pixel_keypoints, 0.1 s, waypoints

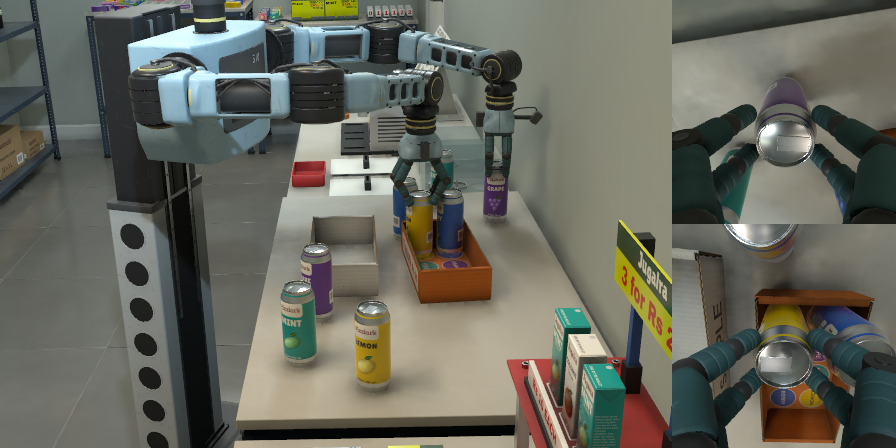R 168 -55 1692, 3 93 36, 99 -6 8, 35, tips 19 -26 131, 19 26 131, -19 24 131, -19 -24 131. L 356 -127 1872, 3 93 36, -16 36 -92, 42, tips 18 29 131, 19 -29 131, -19 -29 131, -19 29 131. Base. Camera 699, -3 -93 -36

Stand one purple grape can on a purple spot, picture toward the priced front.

R583352492567441492597438493t500496500i500504500m500504500r500497500 L661334500659417506659409494t500486496i500521493m500521493r500478493 B500500500
